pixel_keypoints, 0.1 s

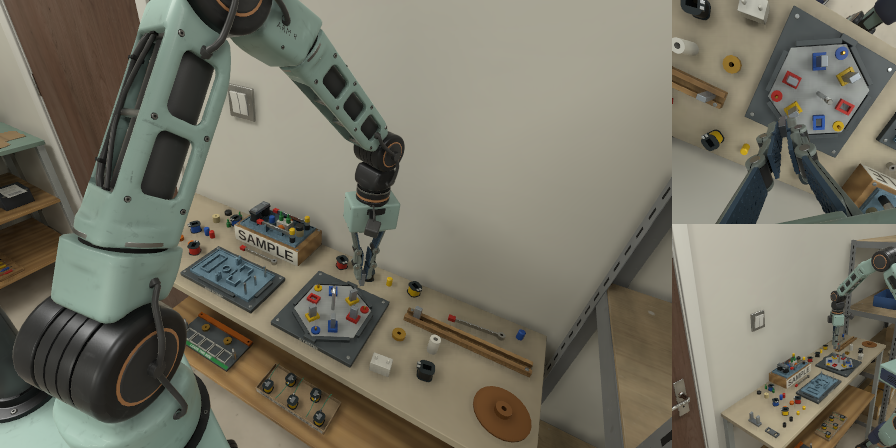R 59 99 767, -5 82 56, -98 7 -20, 9. Base. Camera 1467, 6 -82 -56

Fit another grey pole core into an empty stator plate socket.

R509499533509564527500564532 B500500500
